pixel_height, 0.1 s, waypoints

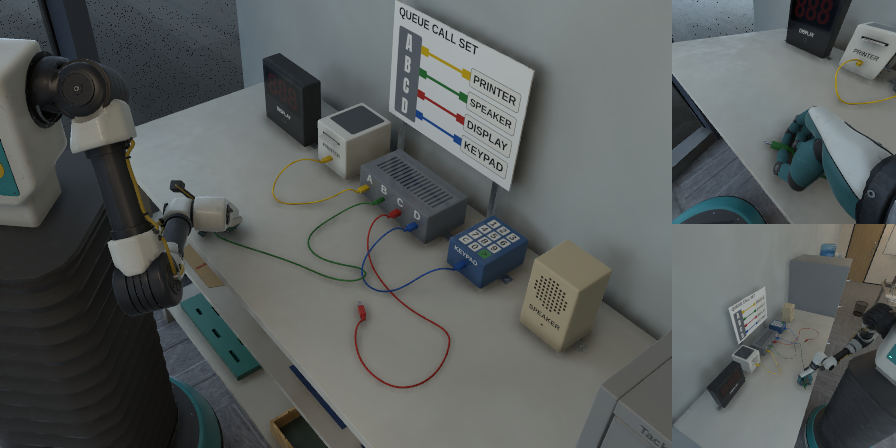R -306 1122 1288, -42 88 23, 47 -1 88, 1, tips 18 34 106, 19 56 108, 7 43 73, -10 41 65, -21 39 59. Base. Camera 1119, 0 65 76, 100 0 0

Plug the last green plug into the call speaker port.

R208227000500500500499t501505498i501495497m500500497r500500497l501500497 B500500500
